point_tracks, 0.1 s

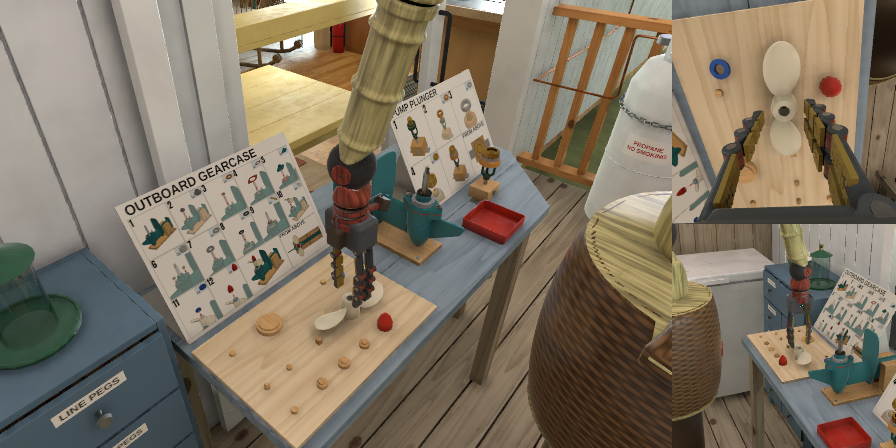R 28 124 964, 1 80 60, 69 43 -58, 52. Base. Camera 764, 0 -80 -60
0: (349.8, 238.1, 0.892)
1: (336.6, 276.4, 0.985)
2: (362.2, 294.5, 0.943)
base: (0.000, 0.000, 0.000)

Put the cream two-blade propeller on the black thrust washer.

0: (350.2, 244.1, 0.903)
1: (337.2, 281.8, 0.995)
2: (362.4, 299.9, 0.952)
